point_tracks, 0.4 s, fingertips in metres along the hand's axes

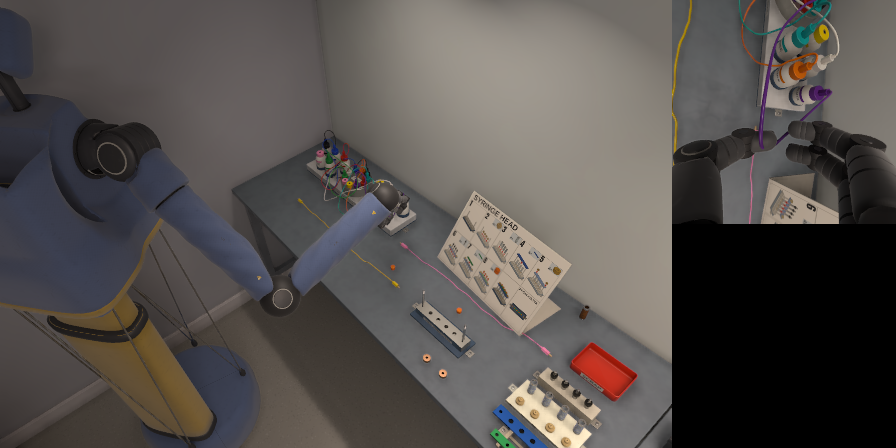R 219 -42 1754, 30 21 93, 61 -79 -3, 11, tips 0 -20 158, 15 14 160, -15 13 160. Base. Camera 1402, -10 -71 -70
0: (387.0, 204.1, 1.642)
1: (390.9, 215.2, 1.754)
2: (396.0, 208.6, 1.753)
3 thumb: (0.000, -0.020, 0.158)
4 index: (0.015, 0.014, 0.160)
5 middle: (-0.015, 0.013, 0.160)
base: (0.000, 0.000, 0.000)

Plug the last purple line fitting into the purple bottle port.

0: (387.7, 202.4, 1.649)
1: (390.3, 214.9, 1.762)
2: (397.9, 205.2, 1.760)
3 thumb: (0.000, -0.027, 0.158)
4 index: (0.015, 0.020, 0.160)
5 middle: (-0.015, 0.020, 0.160)
base: (0.000, 0.000, 0.001)
